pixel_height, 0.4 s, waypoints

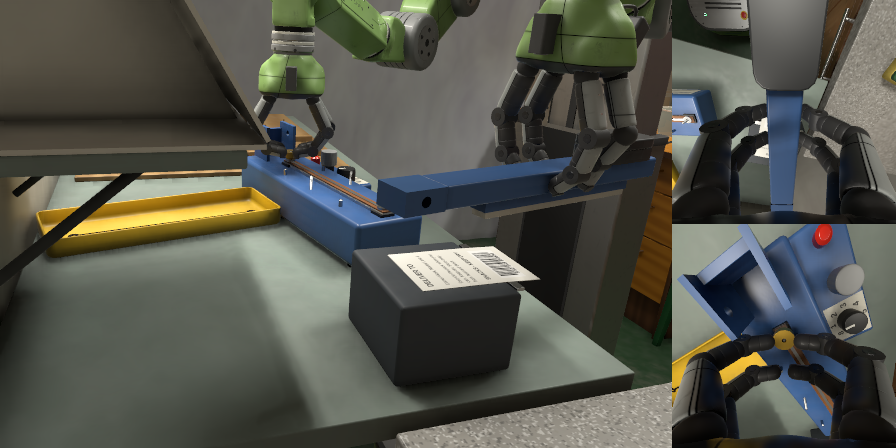R -57 214 848, 0 100 -3, 100 0 4, 18, tips 19 -16 130, 18 17 129, -18 11 128, -18 -11 128. L 203 132 518, 0 100 0, 52 0 -86, 29, tips 19 22 146, 18 -23 146, -18 -23 146, -18 22 146. Base. Camera 292, 2 35 94, 100 -5 0

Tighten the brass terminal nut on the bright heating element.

R299157077500392499498t500501501i500499502m500503503r500497503 L551170161500500500485t500467483i499546472m499546472r499454471 B500500500
